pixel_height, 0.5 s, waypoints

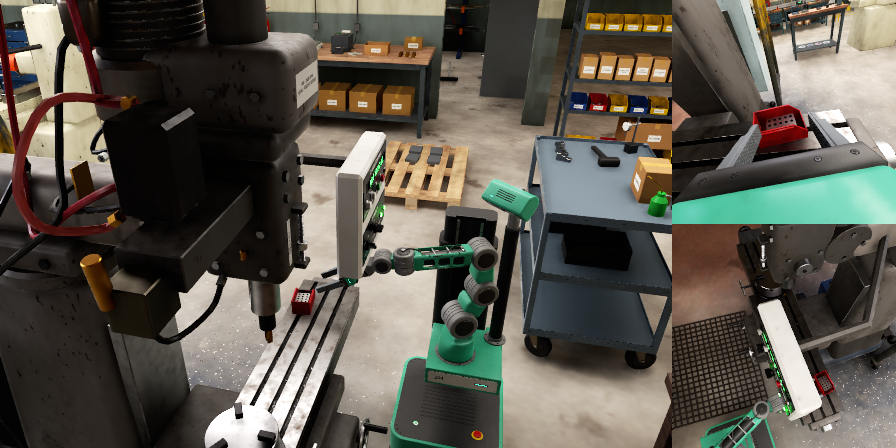R -71 1213 1726, -86 47 18, 19 -4 98, 81. Camera 1321, -1 49 87, 100 2 0

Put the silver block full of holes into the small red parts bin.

done
